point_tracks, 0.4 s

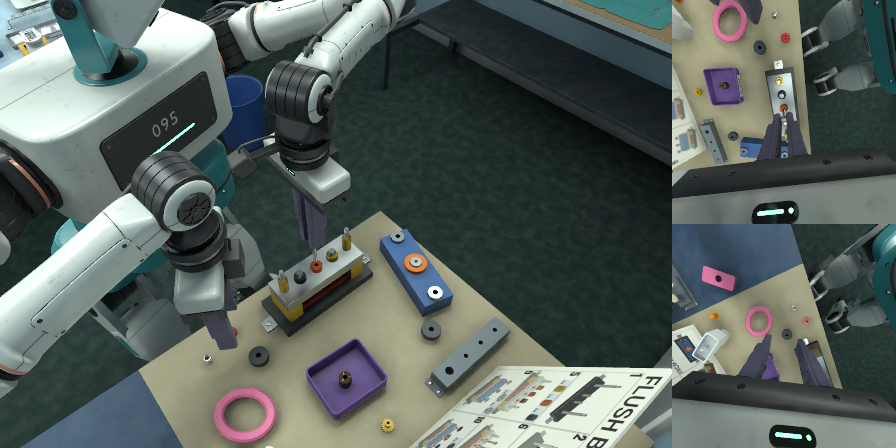R -148 134 662, 2 64 77, -14 -76 63, 47. L -36 17 749, 2 64 77, -63 -58 51, 10. Base. Camera 745, -2 -64 -77
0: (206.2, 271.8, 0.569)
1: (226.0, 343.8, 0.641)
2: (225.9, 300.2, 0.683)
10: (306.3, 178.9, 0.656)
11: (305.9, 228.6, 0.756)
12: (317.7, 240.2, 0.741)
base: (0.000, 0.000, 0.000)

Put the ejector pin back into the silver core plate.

0: (206.3, 271.5, 0.569)
1: (226.0, 343.6, 0.641)
2: (226.0, 300.0, 0.683)
10: (307.1, 180.7, 0.661)
11: (308.2, 231.9, 0.758)
12: (316.4, 239.8, 0.747)
